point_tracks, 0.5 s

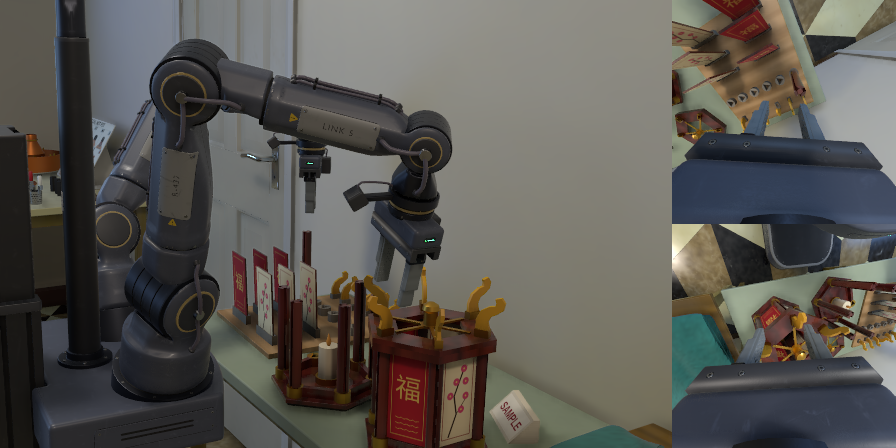R 82 87 1207, -15 87 47, -44 -48 76, 56. L -59 -42 1941, -2 98 22, 3 -22 98, 42. Base. Camera 642, 2 -98 -22
0: (409.1, 210.3, 1.151)
1: (406.1, 298.9, 1.178)
2: (379.8, 270.2, 1.236)
10: (310.4, 152.7, 1.915)
11: (310.2, 202.1, 1.971)
12: (308.6, 207.3, 1.910)
base: (0.000, 0.000, 0.000)

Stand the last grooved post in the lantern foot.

0: (409.1, 210.2, 1.152)
1: (406.1, 298.8, 1.179)
2: (379.7, 270.1, 1.236)
10: (306.9, 168.4, 1.952)
11: (307.0, 216.3, 2.009)
12: (305.3, 222.1, 1.949)
